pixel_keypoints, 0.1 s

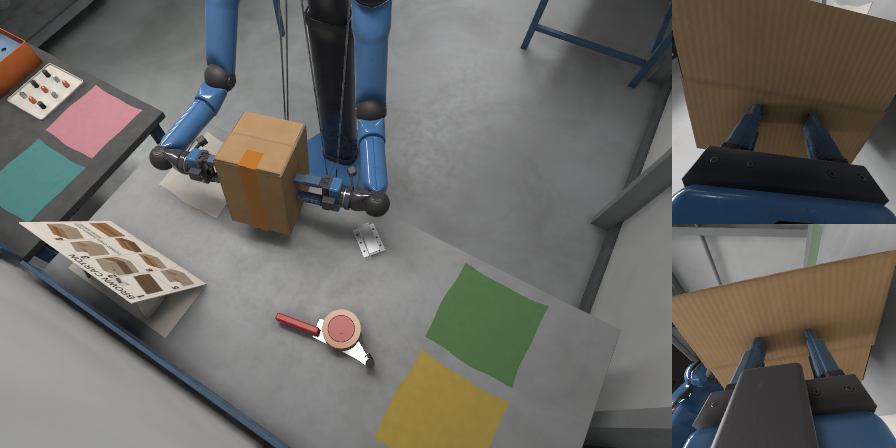R -306 -151 1239, 96 22 -15, -1 59 81, 59. L -103 -105 1206, -96 -22 15, -1 59 80, 60. Base. Camera 1239, -5 -43 -90

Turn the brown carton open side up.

R360410502394411498401434503 L501457501463453501460434502 B500500500
